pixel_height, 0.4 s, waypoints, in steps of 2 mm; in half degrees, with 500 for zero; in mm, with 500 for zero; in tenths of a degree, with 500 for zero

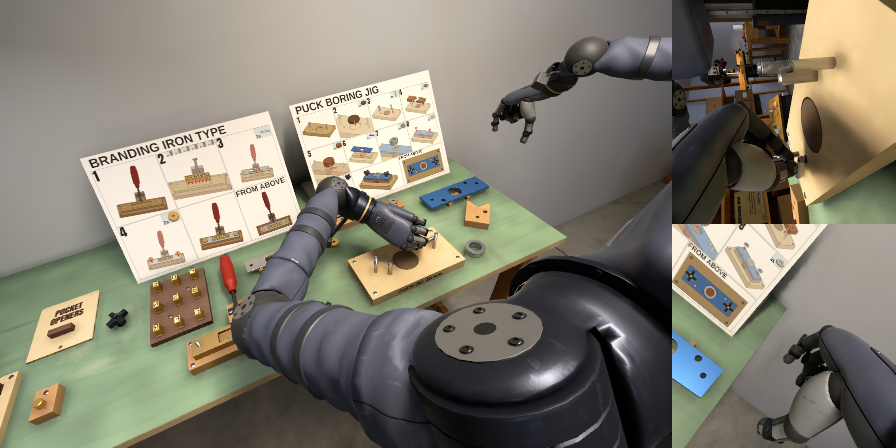R 416 422 785, 0 100 0, -52 0 86, 47, tips 15 5 124, 15 89 126, 6 44 74, -10 40 66, -22 39 60. L 139 526 516, 70 62 36, -51 7 86, 0, tips 16 -42 125, 16 -55 126, 6 -44 74, -10 -40 66, -21 -39 59. Base. Camera 1454, -6 67 74, 100 9 0

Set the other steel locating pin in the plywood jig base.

R508131516500500500499t499500500i500500500m500500500r500500500l500500500 L419238464494499513508t500511500i499493500m500500501r500500501l500500500 B500500500
